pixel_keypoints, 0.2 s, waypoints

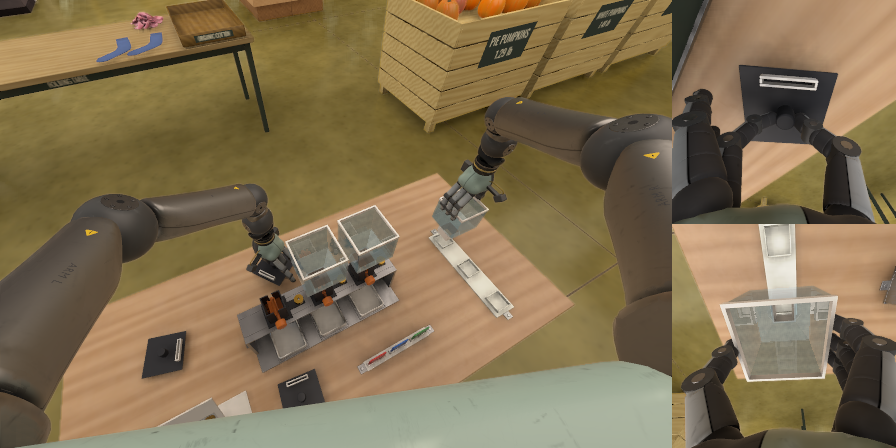R 391 -60 854, 0 59 80, -89 36 -27, 98, tips 0 -60 145, 23 55 146, 0 55 147, -23 55 147. L -201 126 901, 0 59 81, -90 -35 26, 16, tips 0 19 144, 23 -84 142, 0 -14 146, -23 -86 142. Base. Camera 863, 0 -59 -80

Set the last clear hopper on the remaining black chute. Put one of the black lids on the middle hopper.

R648404425644444433616462435t500518501i500489501m500491501r500490501 L423515463428545464434549470t500488495i500503502m500519491r500502501 B500500500
